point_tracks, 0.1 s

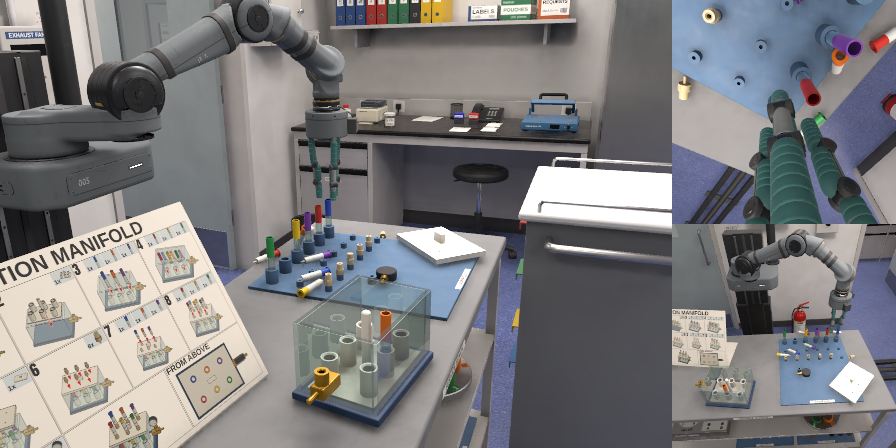R -17 -77 1422, 3 95 31, -59 27 -76, 32. Base. Camera 509, -3 -95 -31
0: (326.5, 142.4, 1.384)
1: (334.3, 188.9, 1.441)
2: (321.6, 193.8, 1.402)
base: (0.000, 0.000, 0.000)

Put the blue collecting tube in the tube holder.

0: (324.6, 140.7, 1.417)
1: (332.5, 186.2, 1.474)
2: (320.1, 191.0, 1.435)
